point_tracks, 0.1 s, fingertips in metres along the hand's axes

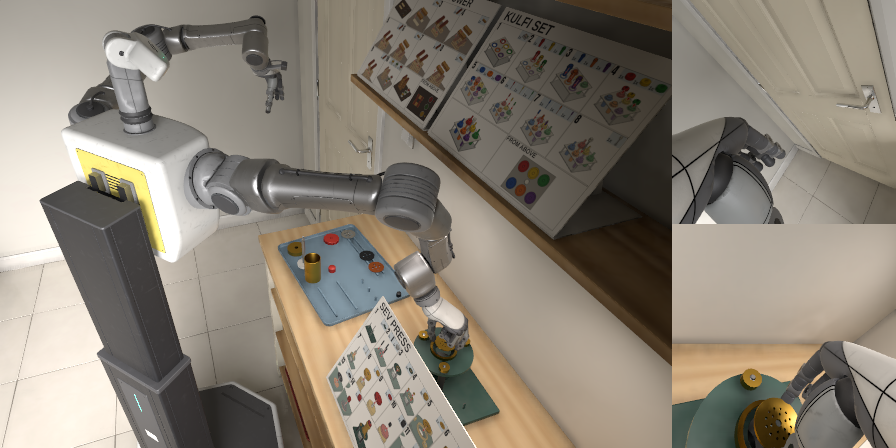R 284 303 1192, -1 81 59, 88 29 -38, 31, tips 13 18 134, 16 82 136, 7 48 68, -11 46 60. L -208 -414 1573, -1 81 59, -16 58 -80, 104, tips 9 10 133, 25 -112 135, 6 -113 135, -11 -113 131. Base. Camera 1083, 1 -81 -59
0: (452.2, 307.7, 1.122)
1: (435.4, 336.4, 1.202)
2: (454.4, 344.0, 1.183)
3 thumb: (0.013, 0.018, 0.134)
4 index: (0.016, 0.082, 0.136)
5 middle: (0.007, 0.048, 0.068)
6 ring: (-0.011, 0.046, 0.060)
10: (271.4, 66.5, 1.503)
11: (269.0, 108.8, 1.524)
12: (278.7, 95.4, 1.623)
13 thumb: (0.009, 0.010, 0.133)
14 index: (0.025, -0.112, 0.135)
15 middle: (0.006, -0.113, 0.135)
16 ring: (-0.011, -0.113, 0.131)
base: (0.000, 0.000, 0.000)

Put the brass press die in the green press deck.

0: (451.6, 307.8, 1.122)
1: (437.8, 337.4, 1.200)
2: (451.2, 342.7, 1.186)
3 thumb: (0.013, 0.030, 0.132)
4 index: (0.017, 0.070, 0.134)
6 ring: (-0.011, 0.046, 0.061)
10: (271.2, 66.4, 1.502)
11: (268.8, 108.8, 1.524)
12: (278.5, 95.3, 1.622)
